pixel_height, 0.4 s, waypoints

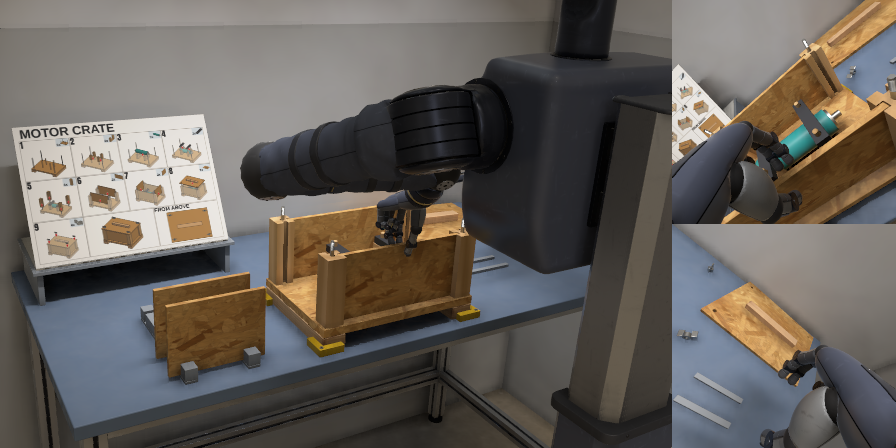R 452 537 1742, 0 100 0, -48 0 88, 63, tips 15 8 124, 24 85 125, 6 85 125, -10 40 66, -21 39 59. L 154 552 1386, -5 100 5, 46 7 -88, 30, tips 15 -24 125, 24 -69 126, 6 -70 126, -10 -40 66, -22 -39 60. Base. Camera 737, 2 35 94, 100 -4 0

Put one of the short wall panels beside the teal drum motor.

R512187200500500500501t500500500i500500500m500499500r500500499l500500500 L392213252500500499499t499500500i500500500m499500500r500500500l500500500 B500500500
